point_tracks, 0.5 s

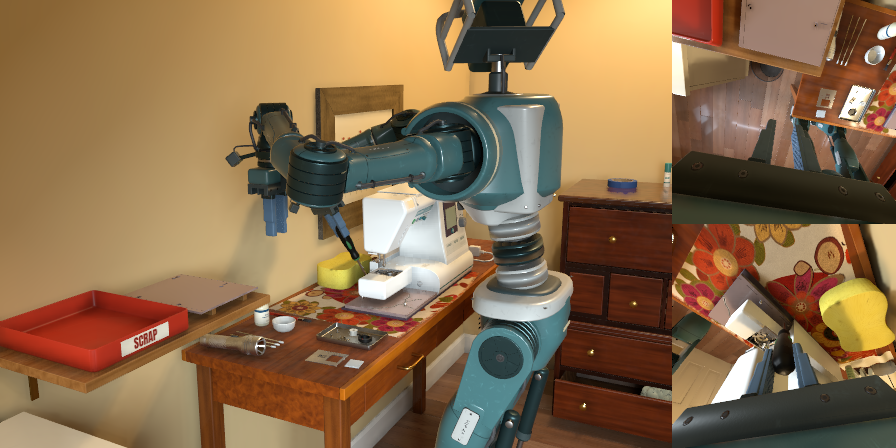R 16 23 1922, 47 84 26, -50 1 87, 25. L -115 8 1325, 1 98 21, 51 -19 84, 23. Base. Camera 1382, -2 -98 -21
0: (320.3, 194.9, 1.891)
1: (344.8, 231.3, 1.903)
2: (336.6, 231.3, 1.942)
10: (273.4, 165.4, 1.299)
11: (281.8, 225.0, 1.343)
12: (268.8, 229.3, 1.306)
base: (0.000, 0.000, 0.000)

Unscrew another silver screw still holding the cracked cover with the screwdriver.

0: (323.2, 195.1, 1.900)
1: (344.7, 231.8, 1.922)
2: (342.7, 230.6, 1.941)
10: (273.6, 165.2, 1.299)
11: (281.9, 224.8, 1.343)
12: (269.0, 229.1, 1.306)
